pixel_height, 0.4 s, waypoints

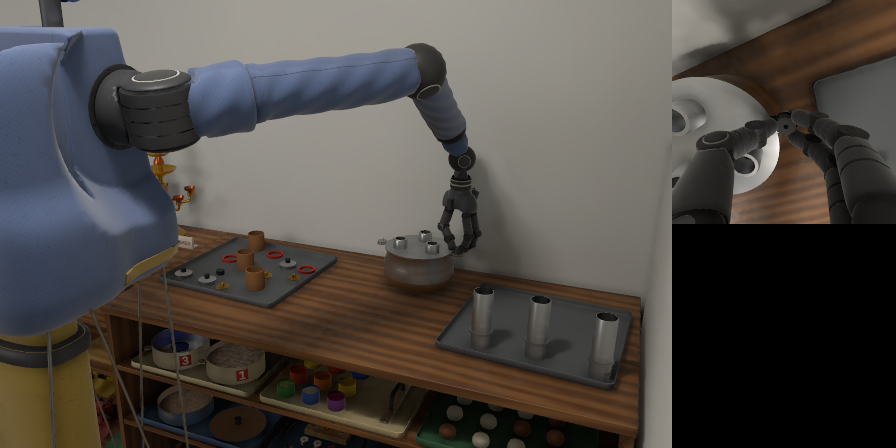R 356 686 1808, 0 100 1, 65 0 -76, 15, tips 0 -20 177, 15 19 178, -15 17 178. Base. Camera 823, 0 32 95, 100 1 0

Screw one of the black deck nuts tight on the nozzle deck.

R457244136500598500485t500515494i500488496m500490496 B500500500
